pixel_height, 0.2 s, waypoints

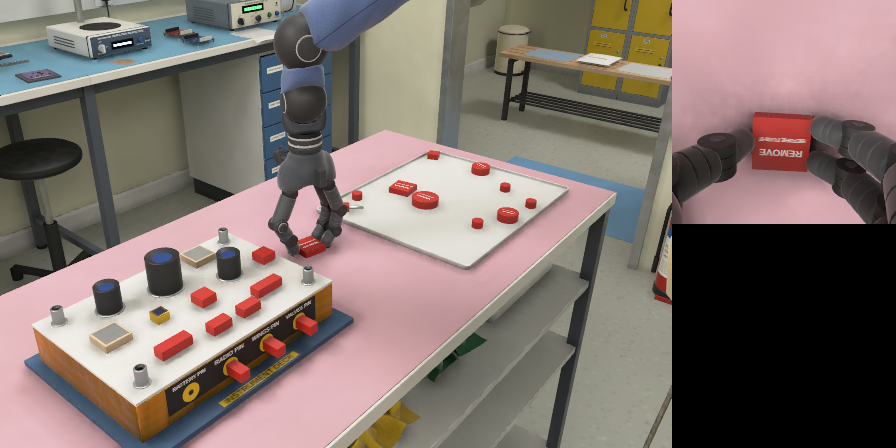R -50 594 1081, 1 100 0, 78 -1 63, 42, tips 0 -35 176, 15 30 178, -15 30 178. Base. Camera 616, 0 46 89, 100 0 0

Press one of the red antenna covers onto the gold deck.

R309239019501500499485t500511498i500494499m500494499 B500500500
